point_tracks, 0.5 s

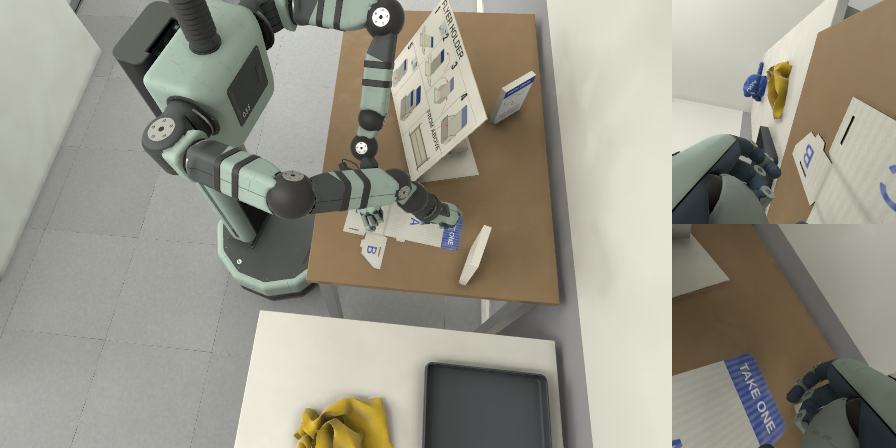R 261 -3 1127, 0 42 91, 100 -7 3, 27, tips 13 12 90, 13 67 91, 5 37 62, -8 34 56. L 109 -7 1174, 42 62 66, 25 -78 58, 28, tips 13 -11 90, 13 -67 91, 5 -37 62, -8 -34 56. Base. Camera 1110, -7 -41 -91
0: (448.1, 199.9, 1.018)
1: (428.1, 222.4, 1.126)
2: (446.4, 221.2, 1.128)
3: (0.013, 0.012, 0.090)
4: (0.013, 0.067, 0.091)
5: (0.005, 0.037, 0.062)
6: (-0.008, 0.034, 0.056)
10: (358.8, 190.2, 1.094)
11: (377.7, 213.5, 1.188)
12: (374.1, 227.7, 1.160)
13: (0.013, -0.011, 0.090)
14: (0.013, -0.067, 0.091)
15: (0.005, -0.037, 0.062)
16: (-0.008, -0.034, 0.056)
base: (0.000, 0.000, 0.000)

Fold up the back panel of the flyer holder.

0: (454.2, 210.2, 1.039)
1: (433.9, 231.1, 1.148)
2: (451.9, 230.1, 1.149)
5: (0.005, 0.037, 0.063)
10: (356.5, 194.6, 1.113)
11: (375.4, 217.1, 1.206)
12: (371.7, 231.2, 1.179)
14: (0.013, -0.068, 0.091)
15: (0.005, -0.037, 0.063)
16: (-0.008, -0.033, 0.056)
